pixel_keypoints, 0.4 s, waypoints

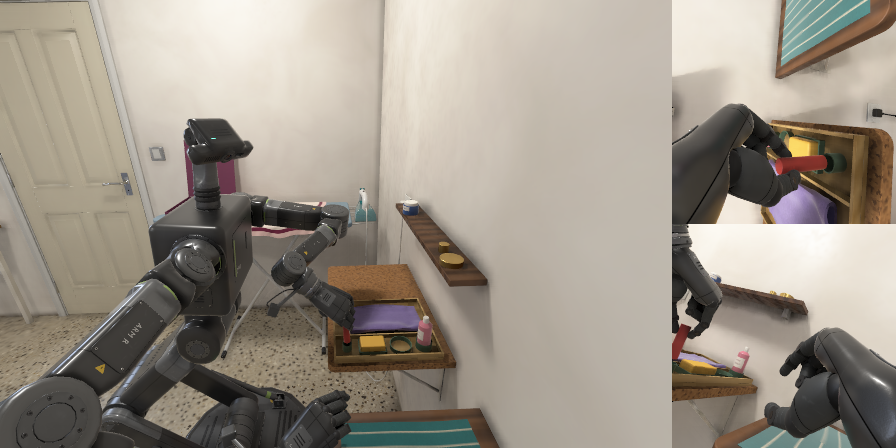R 5 371 601, 58 20 79, 47 -88 -12, 21, tips 15 22 124, 15 72 125, 6 43 74, -10 40 66, -21 39 60. L 27 273 807, 40 65 64, -73 -19 66, 5, tips 16 -32 124, 16 -59 125, 7 -45 63, -10 -43 56, -22 -41 51. Base. Camera 643, -2 -93 -36

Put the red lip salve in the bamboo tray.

R461804500498784499505763501t500499500i500500500m500500500r500500499l500500500 L492625509507655506512659513t502486495i502513496m500501500r500500500l501501501 B500500500
